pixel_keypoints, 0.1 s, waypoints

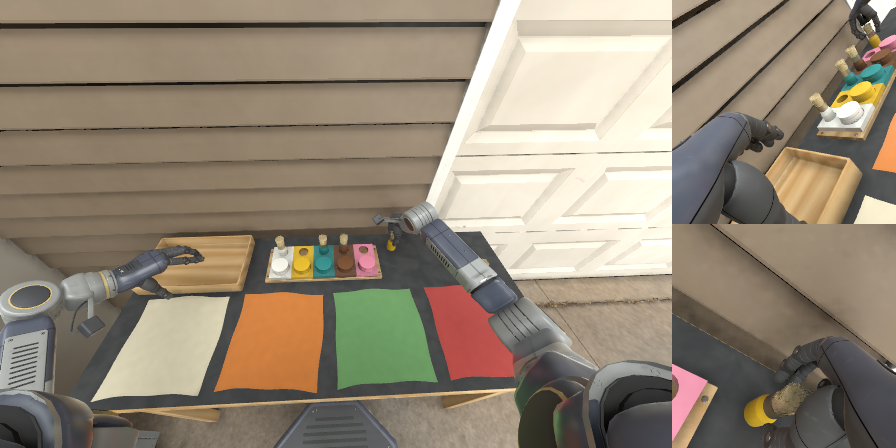R 208 46 806, 0 69 72, 5 -72 69, 43, tips 15 18 124, 24 76 125, 6 75 125, -10 40 66, -21 39 60. L -401 138 590, 26 39 88, -56 81 -20, 96, tips 15 12 123, 21 -106 124, 4 -106 125, -13 -107 122, -28 -104 102. Base. Camera 673, 0 -70 -72

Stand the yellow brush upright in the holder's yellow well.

R563481499557525506555510493t500507500i500491500m500493500r500499499l501499499 L301561500333605500363549500 B500500500
